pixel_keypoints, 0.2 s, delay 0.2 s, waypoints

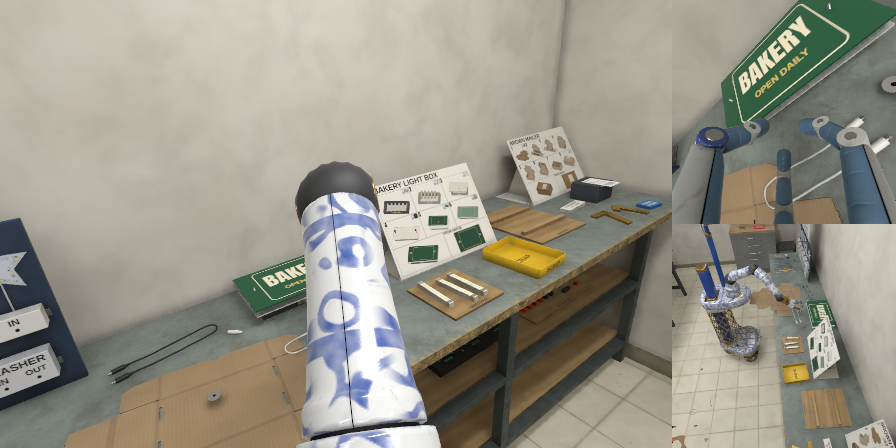R -35 157 948, -38 40 83, 67 74 -5, 39, tips 0 -27 146, 24 14 146, -24 14 146. Base. Camera 594, -10 -93 -36

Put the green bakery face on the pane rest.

R525573561499551557506585567t500499500i501500500m500500500 B500500500
